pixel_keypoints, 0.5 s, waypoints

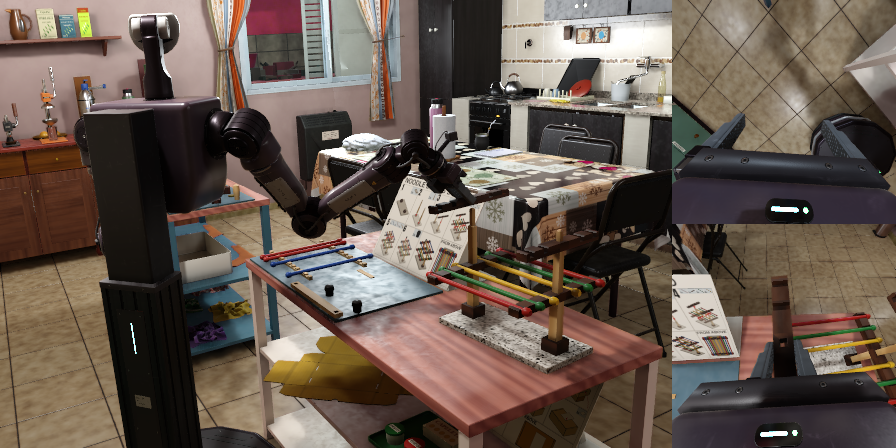R 332 -65 1628, 68 59 43, 46 10 -88, 28. L -728 98 2207, 2 91 41, 94 13 -32, 110. Base. Camera 725, -5 -96 -27

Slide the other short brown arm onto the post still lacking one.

R608414465629459467635462482 L285494501306545500275537500 B500500500
